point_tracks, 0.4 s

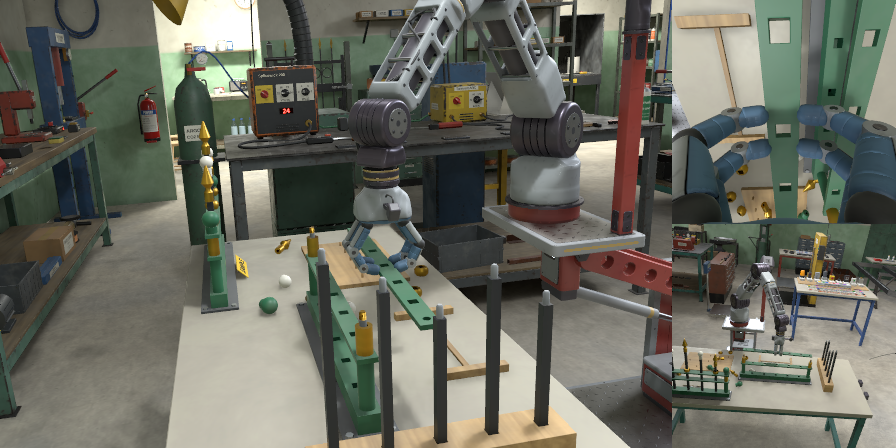R 82 80 1034, 5 96 26, -98 9 -16, 24, tips 18 -21 130, 18 19 130, -18 20 130, -18 -21 130. Base. Camera 505, -5 -96 -26
0: (380.9, 201.3, 1.002)
1: (395.3, 268.2, 1.037)
2: (370.4, 270.9, 1.030)
3: (0.018, -0.021, 0.130)
4: (0.018, 0.019, 0.130)
5: (-0.018, 0.020, 0.130)
6: (-0.018, -0.021, 0.130)
base: (0.000, 0.000, 0.000)

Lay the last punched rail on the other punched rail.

0: (334.4, 177.3, 0.981)
1: (346.6, 247.1, 1.014)
2: (329.4, 248.8, 1.009)
3: (0.018, 0.000, 0.116)
4: (0.018, -0.012, 0.106)
5: (-0.018, -0.012, 0.106)
6: (-0.018, 0.012, 0.106)
